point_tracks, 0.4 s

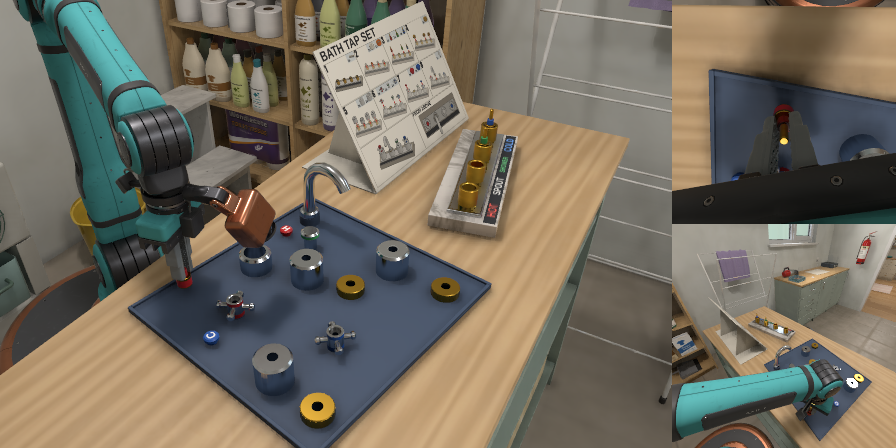R -244 69 948, 1 82 58, 31 -55 78, 13. Base. Camera 652, -1 -82 -58
0: (167.9, 203.2, 0.879)
1: (175.3, 273.3, 0.935)
2: (185.8, 260.7, 0.961)
base: (0.000, 0.000, 0.000)

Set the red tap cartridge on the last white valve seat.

0: (230.6, 166.7, 0.877)
1: (236.2, 236.8, 0.938)
2: (241.7, 229.6, 0.954)
